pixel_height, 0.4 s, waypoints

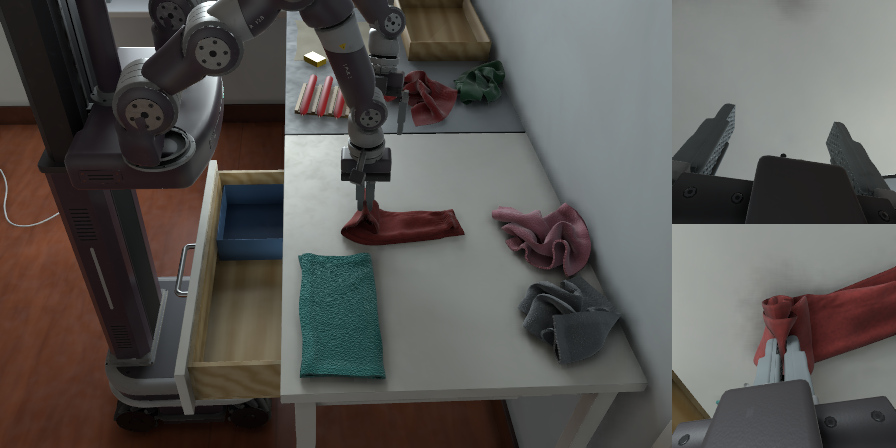R 77 818 961, 3 100 0, 100 -3 -4, 7. L 108 773 1172, -5 94 -34, -98 2 20, 94. Base. Camera 1015, 1 67 74, 100 -2 0

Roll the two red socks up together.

R358200200501497518498 L376125243500500500499
